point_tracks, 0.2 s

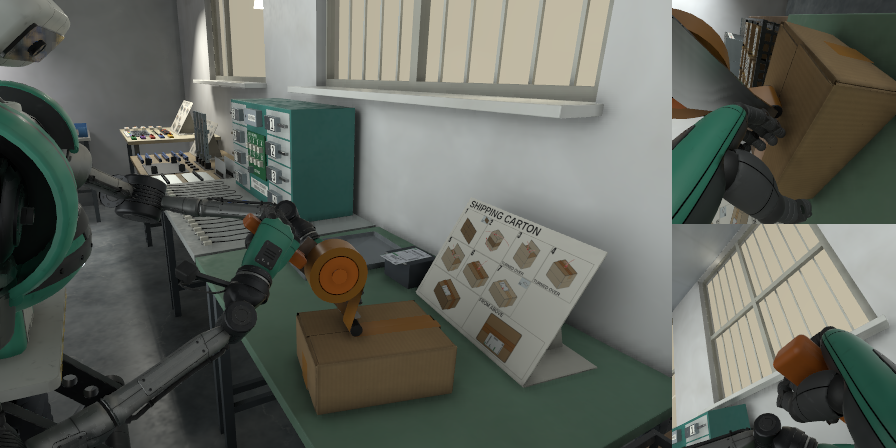R -131 -14 830, -17 -40 90, 64 -74 -21, 0, tips 13 49 118, 20 37 76, 5 35 75, -9 29 75, -19 29 74. L 14 163 970, 57 75 32, -22 -24 95, 73, tips 15 -3 124, 19 -93 125, 4 -90 125, -13 -90 121, -27 -91 109. Base. Camera 574, 1 -95 -31
0: (266.5, 244.1, 0.722)
1: (260.7, 219.4, 0.832)
2: (267.3, 211.2, 0.828)
3: (0.013, 0.049, 0.118)
4: (0.020, 0.037, 0.076)
5: (0.005, 0.035, 0.075)
6: (-0.009, 0.029, 0.075)
7: (-0.019, 0.029, 0.074)
10: (308.8, 258.0, 0.931)
11: (337.0, 290.5, 1.014)
12: (346.9, 307.9, 0.925)
13: (0.015, -0.003, 0.124)
14: (0.019, -0.093, 0.125)
15: (0.004, -0.090, 0.125)
16: (-0.013, -0.090, 0.121)
17: (-0.027, -0.091, 0.109)
base: (0.000, 0.000, 0.000)

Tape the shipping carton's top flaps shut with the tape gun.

0: (249.6, 252.6, 0.721)
1: (245.5, 226.6, 0.831)
2: (251.7, 218.3, 0.826)
3: (0.014, 0.064, 0.112)
4: (0.019, 0.035, 0.070)
5: (0.005, 0.034, 0.070)
6: (-0.009, 0.027, 0.070)
7: (-0.016, 0.028, 0.068)
10: (309.8, 263.7, 0.934)
11: (337.5, 295.9, 1.013)
12: (346.2, 312.1, 0.940)
14: (0.024, -0.082, 0.126)
16: (-0.013, -0.091, 0.121)
17: (-0.028, -0.092, 0.108)
